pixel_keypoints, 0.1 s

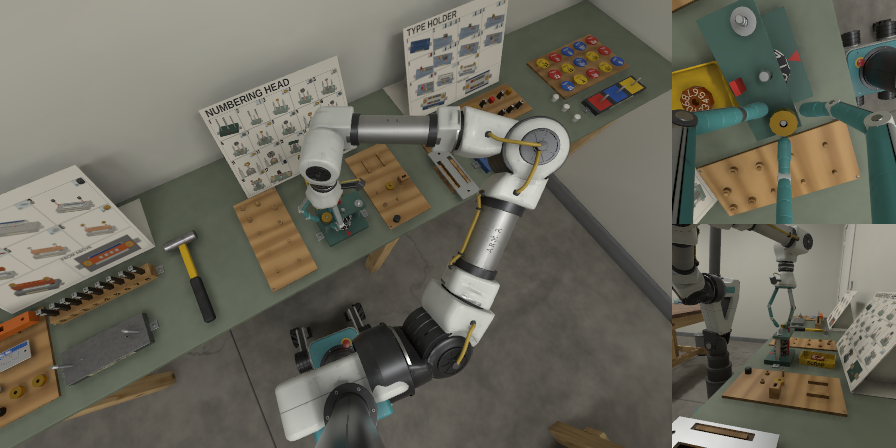R -26 -18 804, 1 36 93, -38 86 -33, 40, tips 0 -27 199, 23 13 199, -23 13 199. Camera 869, 0 -36 -93

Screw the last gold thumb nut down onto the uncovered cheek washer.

R489455478495469484487501479t500500500i500500500m501500500
